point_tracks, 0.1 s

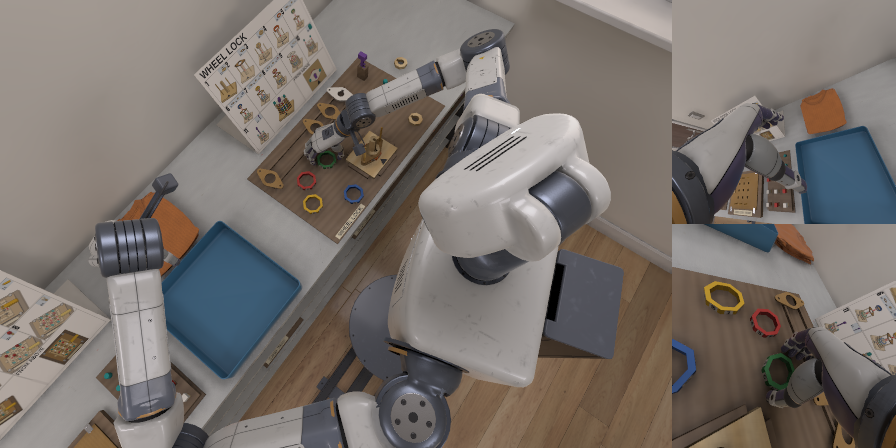R -30 -205 1155, 3 34 94, -99 15 -2, 68, tips 15 5 125, 21 88 126, 4 88 126, -13 89 122, -28 90 109. L -349 48 672, 3 33 94, 94 32 -15, 96, tips 15 12 123, 21 -106 124, 4 -106 125, -13 -107 122, -28 -104 102. Base. Camera 1880, -3 -33 -94
0: (323.0, 136.7, 1.043)
1: (339.2, 155.9, 1.156)
2: (311.5, 159.9, 1.155)
3: (0.015, 0.005, 0.125)
4: (0.021, 0.088, 0.126)
5: (0.004, 0.088, 0.126)
6: (-0.013, 0.089, 0.122)
7: (-0.028, 0.090, 0.109)
10: (103.4, 227.9, 0.559)
11: (172.0, 259.6, 0.664)
12: (117.7, 238.6, 0.681)
13: (0.015, 0.012, 0.123)
14: (0.021, -0.106, 0.124)
15: (0.004, -0.106, 0.125)
16: (-0.013, -0.107, 0.122)
17: (-0.028, -0.104, 0.102)
base: (0.000, 0.000, 0.000)

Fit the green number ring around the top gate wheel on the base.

0: (322.9, 136.6, 1.042)
1: (338.0, 155.9, 1.156)
2: (312.5, 159.6, 1.154)
3: (0.015, 0.010, 0.125)
4: (0.021, 0.083, 0.126)
5: (0.004, 0.083, 0.126)
6: (-0.013, 0.084, 0.122)
7: (-0.028, 0.086, 0.109)
10: (103.4, 228.0, 0.559)
11: (172.0, 259.7, 0.664)
12: (117.7, 238.7, 0.681)
